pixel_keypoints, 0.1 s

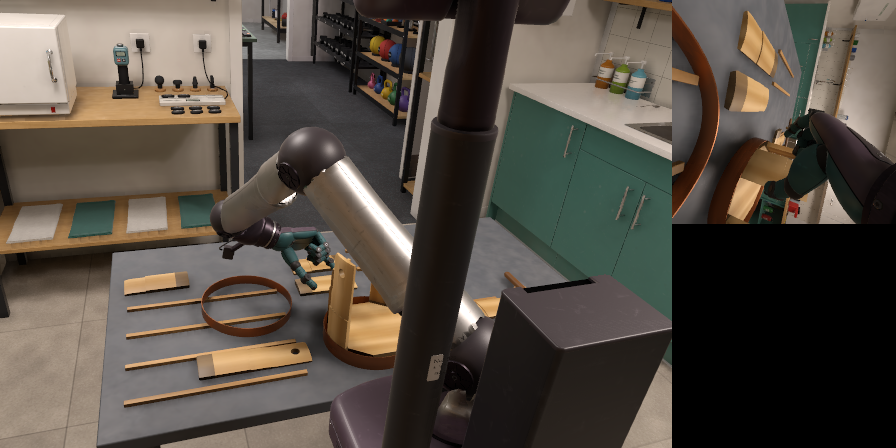R -29 108 1150, 66 75 -5, 48 -38 79, 50, tips 14 2 124, 15 91 125, 6 43 74, -10 40 66, -21 39 59. Base. Camera 729, 7 -88 -47

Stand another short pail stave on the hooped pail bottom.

R432497511464565528475545526t500500500i500500500m500500500r500501499l501500500 B500500500
